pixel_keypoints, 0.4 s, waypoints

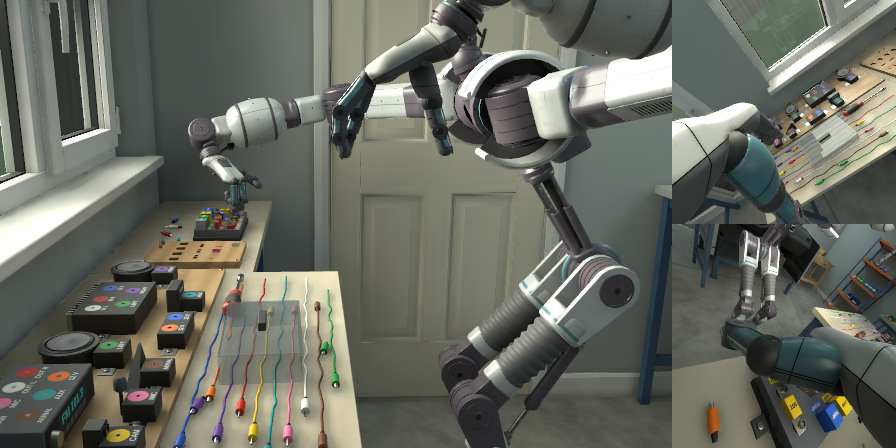R -311 -39 1937, 1 98 22, 67 16 -73, 0, tips 116 60 78, 27 76 136, 9 54 93. L 84 -114 921, 0 97 25, 100 0 -1, 119, tips 22 14 152, 30 -130 154, 6 -130 154. Base. Camera 487, 0 -97 -25

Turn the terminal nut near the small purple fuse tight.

R395421498393479496402480503t500500500i500500500m500500500 L560251500606380500509379500
